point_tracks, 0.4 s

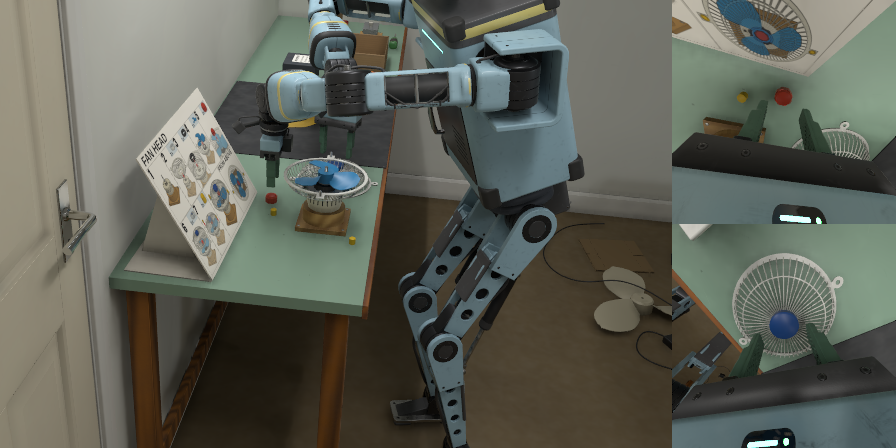R 0 -188 2213, -6 88 48, -93 -22 29, 60. L -155 -114 2109, -5 88 48, 10 -47 88, 45. Base. Camera 991, 6 -87 -48
0: (338.0, 105.7, 2.156)
1: (349.7, 152.8, 2.201)
2: (320.8, 146.6, 2.225)
10: (272.8, 130.9, 2.052)
11: (274.1, 170.9, 2.137)
12: (269.6, 182.1, 2.080)
base: (0.000, 0.000, 0.000)

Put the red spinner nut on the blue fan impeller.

0: (337.1, 111.3, 2.160)
1: (348.8, 158.1, 2.206)
2: (320.0, 151.9, 2.230)
10: (272.3, 136.6, 2.058)
11: (273.5, 176.1, 2.144)
12: (268.9, 187.6, 2.087)
